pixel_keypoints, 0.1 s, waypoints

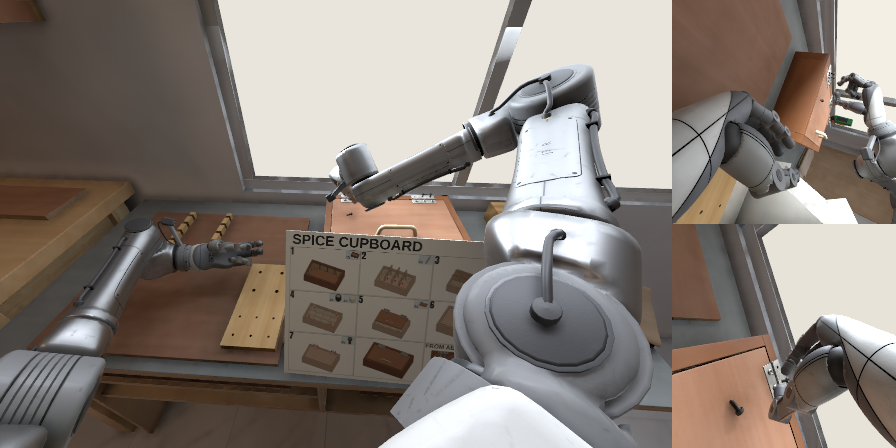R 39 -86 810, 31 50 81, -52 -62 59, 5, tips 17 35 122, 18 66 124, 7 47 80, -11 43 71. L -206 57 649, 92 -13 -36, -38 -15 -91, 24, tips 15 -30 134, 26 -70 135, 6 -70 136, -11 -44 71. Base. Head -41 39. Camera 591, 0 -77 -63

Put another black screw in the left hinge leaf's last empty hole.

R506415488514464482511460477t499500500i500499500m500500500r500500501 L379539501409532495423534505t500500500i499499499m500499499r500500499 B500500500 E501500
